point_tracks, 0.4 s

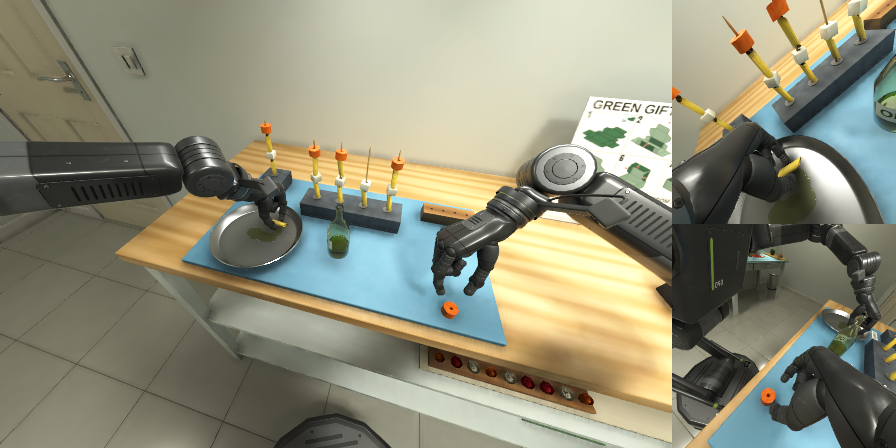R 205 110 384, -3 92 38, -100 -2 -2, 20, tips 15 23 125, 15 71 125, 6 44 74, -10 40 66, -21 39 59. L -143 -9 545, 3 73 68, -39 64 -66, 8, tips 15 -30 125, 15 -63 126, 6 -44 74, -10 -40 66, -22 -39 59. Base. Head -8 35. Camera 408, 2 -72 -70
0: (472.5, 222.7, 0.339)
1: (465.8, 287.5, 0.385)
2: (442.9, 287.2, 0.384)
3: (0.015, 0.023, 0.125)
4: (0.015, 0.071, 0.125)
5: (0.006, 0.044, 0.074)
6: (-0.010, 0.040, 0.066)
7: (-0.021, 0.039, 0.059)
10: (263.8, 176.4, 0.463)
11: (272.9, 223.1, 0.535)
12: (279.5, 215.7, 0.554)
13: (0.015, -0.030, 0.125)
14: (0.015, -0.063, 0.126)
15: (0.006, -0.044, 0.074)
16: (-0.010, -0.040, 0.066)
17: (-0.022, -0.039, 0.059)
base: (0.000, 0.000, 0.000)
head: (-0.138, 0.611)

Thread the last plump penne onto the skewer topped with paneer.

0: (472.2, 222.7, 0.339)
1: (465.6, 287.4, 0.385)
2: (442.8, 287.1, 0.384)
3: (0.015, 0.022, 0.125)
4: (0.015, 0.070, 0.125)
6: (-0.010, 0.040, 0.065)
10: (264.0, 177.4, 0.464)
11: (274.0, 222.8, 0.539)
12: (278.6, 217.7, 0.553)
13: (0.015, -0.038, 0.125)
14: (0.017, -0.053, 0.126)
16: (-0.010, -0.040, 0.065)
17: (-0.021, -0.039, 0.059)
